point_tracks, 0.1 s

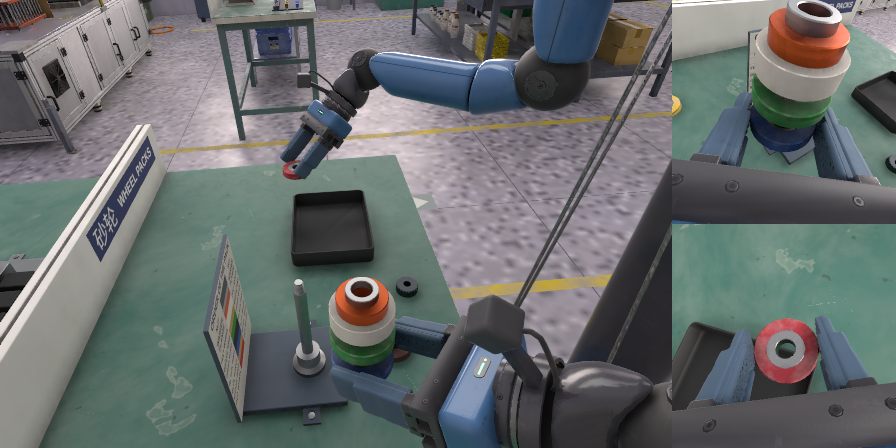R -79 -118 817, -62 77 15, -49 -52 70, 54. L 28 117 371, -75 -4 66, 57 -52 63, 55. Camera 531, -4 -79 -62
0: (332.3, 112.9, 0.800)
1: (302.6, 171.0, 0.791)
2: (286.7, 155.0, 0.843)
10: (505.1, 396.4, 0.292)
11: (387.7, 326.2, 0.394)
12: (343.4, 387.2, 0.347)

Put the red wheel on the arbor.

0: (325.9, 116.2, 0.756)
1: (296.3, 177.7, 0.747)
2: (279.6, 163.3, 0.790)
10: (506.2, 395.6, 0.292)
11: (385.6, 329.1, 0.391)
12: (347.2, 382.0, 0.350)
